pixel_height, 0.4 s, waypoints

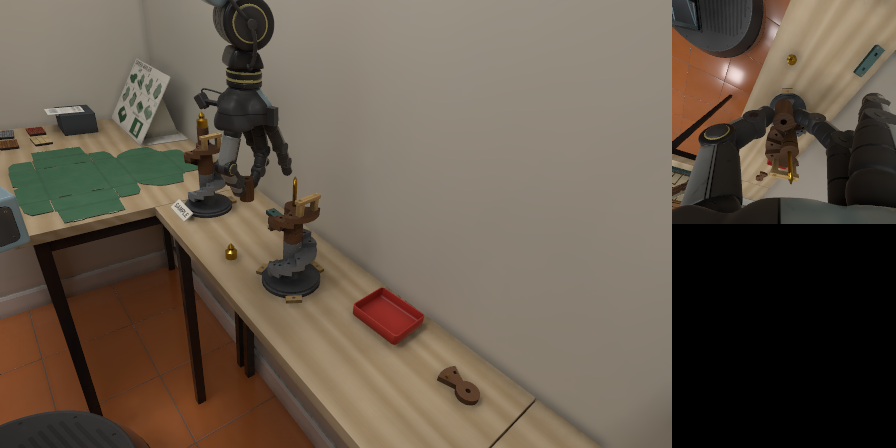R -144 339 726, 0 100 0, 42 0 91, 22, tips 0 -24 175, 30 108 170, 0 21 178, -30 102 174. Camera 550, 4 50 86, 100 -9 0

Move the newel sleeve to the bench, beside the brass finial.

R238228096499493500485t500509497i500500500m500486495r500500500
